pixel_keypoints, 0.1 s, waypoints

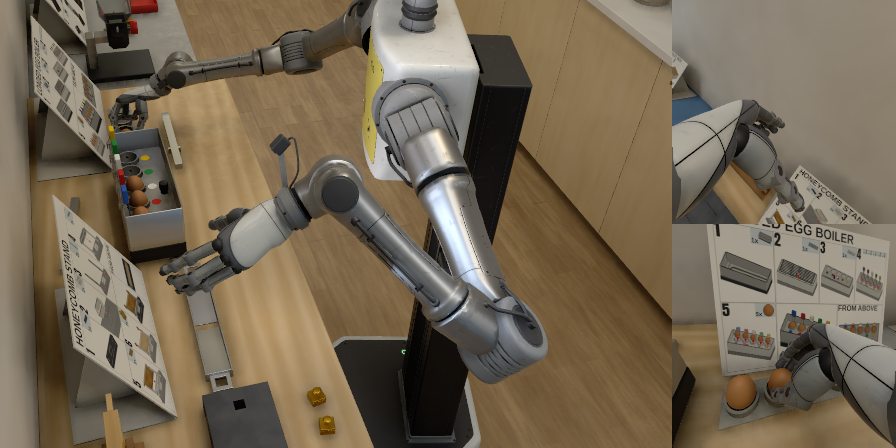R -576 -252 2117, -22 95 23, -96 -25 9, 30, tips 15 27 134, 26 71 135, 7 76 135, -11 44 70. L -210 33 1133, -79 18 59, 37 -62 69, 104, tips 9 10 133, 25 -112 135, 6 -113 135, -11 -113 131. Base. Camera 1267, 6 -76 -65

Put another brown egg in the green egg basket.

R298298500297365501286360500t501513497i499494498m500493498r500500497 L416511500 B500501500
